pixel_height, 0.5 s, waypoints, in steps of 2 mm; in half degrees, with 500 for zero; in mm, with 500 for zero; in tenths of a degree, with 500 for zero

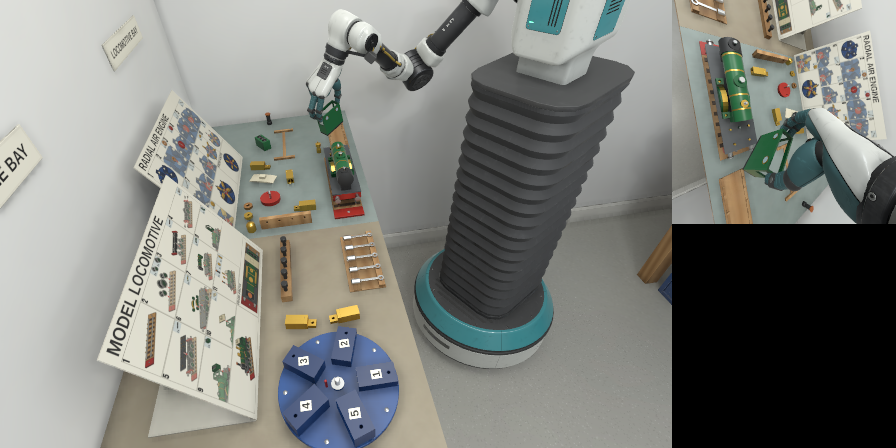R -64 506 1061, -3 93 35, -67 24 -70, 69, tips 16 5 125, 24 88 126, 6 88 125, -11 43 56, -22 42 51. Base. Camera 1553, -5 67 74, 100 8 0

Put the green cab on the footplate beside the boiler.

R330117512493542513486t499522499i500489500m500489499r500500500l501500500 B501500500
